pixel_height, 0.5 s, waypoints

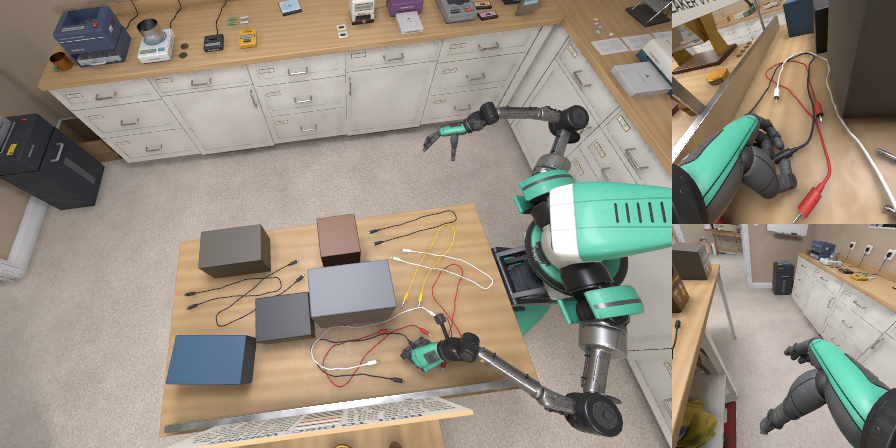R 368 1004 780, -23 88 -42, -88 -1 47, 96, tips 15 -12 123, 21 106 124, 4 106 125, -13 107 122, -28 104 102. L 199 1115 60, -17 94 30, 84 -2 54, 7, tips 18 -31 105, 18 -62 105, 7 -44 70, -10 -41 62, -21 -40 56. Base. Camera 1110, -5 90 43, 100 5 0

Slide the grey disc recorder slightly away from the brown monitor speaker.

R438152106 L418347029501498501507t500505502i499495503m500501504r500500503l500500503 B500500500
